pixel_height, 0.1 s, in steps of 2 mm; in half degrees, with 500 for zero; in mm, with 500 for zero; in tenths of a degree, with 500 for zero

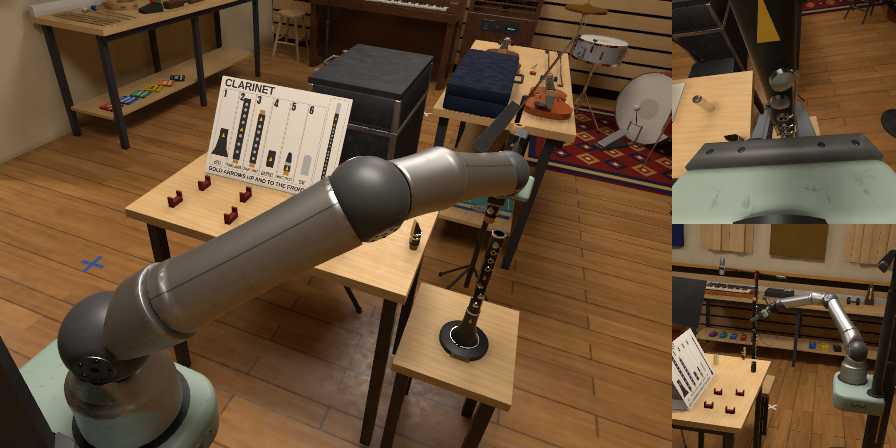R 387 493 855, 33 58 75, 92 0 -40, 28. Base. Camera 1467, 4 58 81, 100 -6 0

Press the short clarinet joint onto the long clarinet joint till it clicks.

R508195483503499499472 B500500500
